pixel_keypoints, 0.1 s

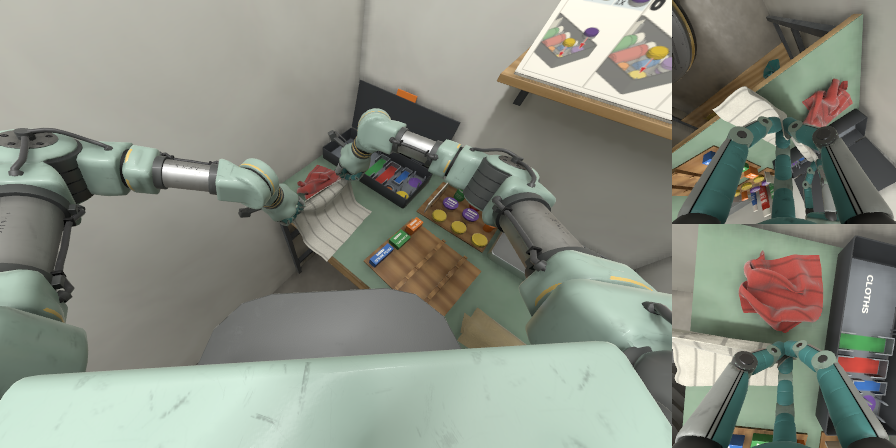R 28 -164 765, -26 23 94, 89 -32 33, 0, tips 0 -5 148, 6 3 148, -9 7 148. L -124 -36 677, 14 17 98, -73 -65 22, 0, tips 0 6 148, 7 -6 148, -7 -6 148. Base. Head -3 56. Camera 1492, 0 -55 -83

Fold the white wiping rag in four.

R519400518499429507515422525t500531477i465480467m536477467 L440467520448473524463492511t500470479i466522467m535522467 B500500500
